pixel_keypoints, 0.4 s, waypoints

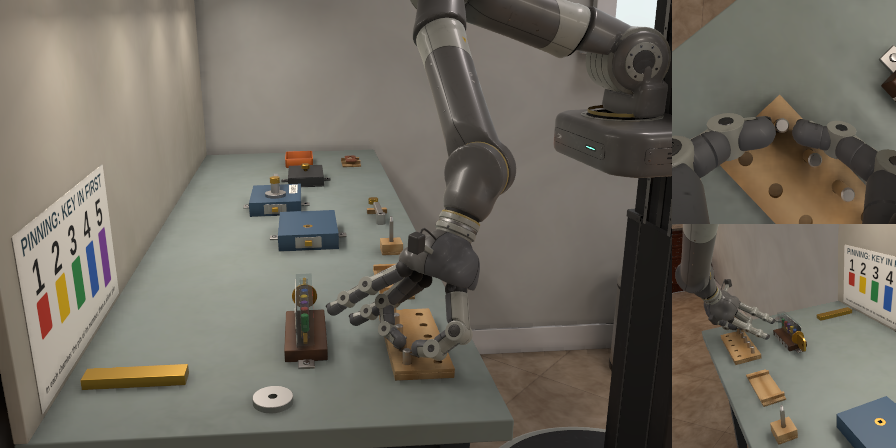R 100 177 992, -39 91 -9, -73 -25 64, 13, tips 0 -19 158, 30 125 157, 0 17 161, -30 123 159. Base. Camera 504, -3 -95 -30

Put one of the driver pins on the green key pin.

R601569500576689504563681496t500505499i500499501m500494499r500502498
